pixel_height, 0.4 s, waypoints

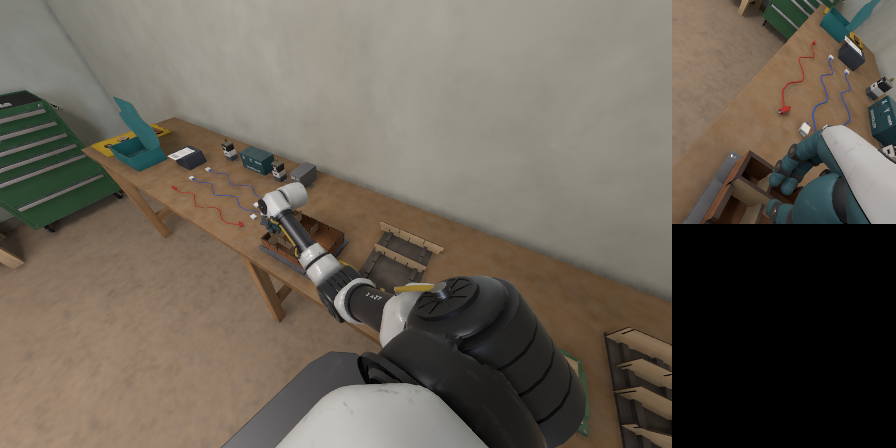R -224 611 553, -1 100 1, -84 -1 55, 10, tips 15 34 124, 24 60 126, 7 60 126, -10 41 65, -21 39 59. Base. Head -42 46. Camera 704, 0 73 69, 100 0 0

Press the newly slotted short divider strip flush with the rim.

R275229092496499494490t500507500i500492500m499491500r500500501l500500500 B500500500 E500500
